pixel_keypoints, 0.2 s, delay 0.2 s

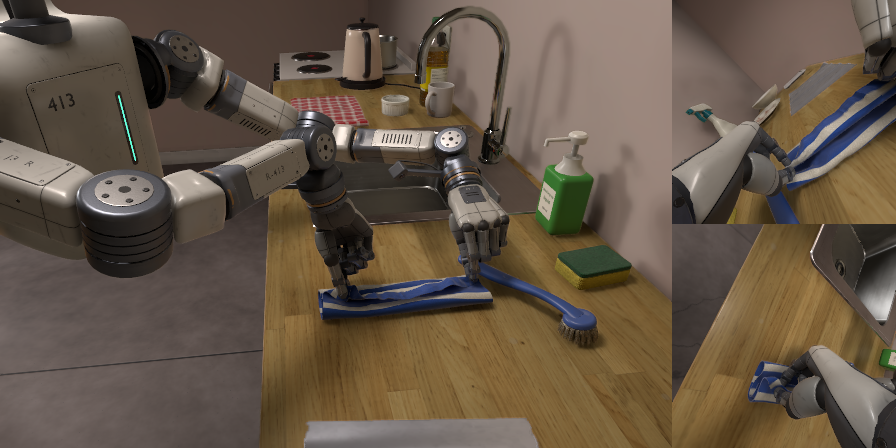R 12 99 713, 17 98 -11, 29 6 95, 0, tips 17 43 122, 18 57 124, 7 45 62, -10 43 56, -22 42 51. L 215 76 743, 12 99 12, -5 -11 99, 0, tips 16 -38 124, 17 -53 124, 7 -45 63, -10 -43 56, -22 -42 51. Camera 484, -3 -86 -51

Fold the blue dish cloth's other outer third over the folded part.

R492481509504596503508595503t500513494i501484493m500500500r500500500l501499501 L628458505633569502637573502t501482493i503517492m500500500r500501500l501501501
